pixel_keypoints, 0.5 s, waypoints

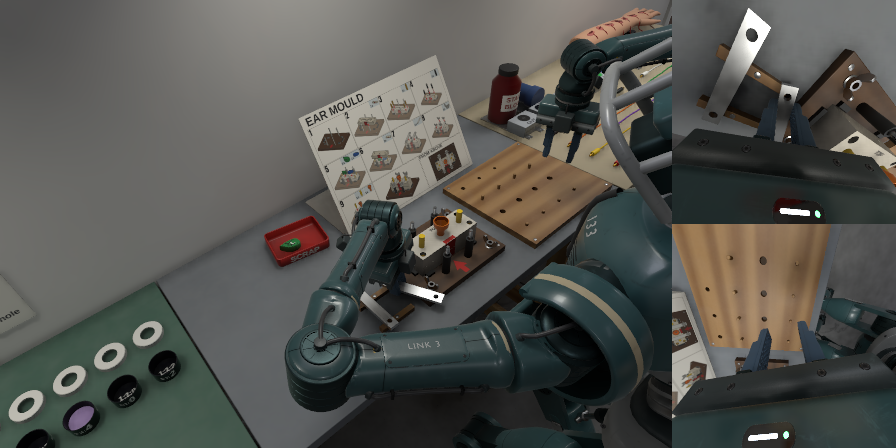R 482 -153 1004, 11 73 67, 81 33 -48, 38. L 126 123 946, 24 63 74, 45 -74 49, 19. Base. Camera 751, -10 -73 -67

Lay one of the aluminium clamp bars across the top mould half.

R733319500 L556482449563544445557554453 B500500500
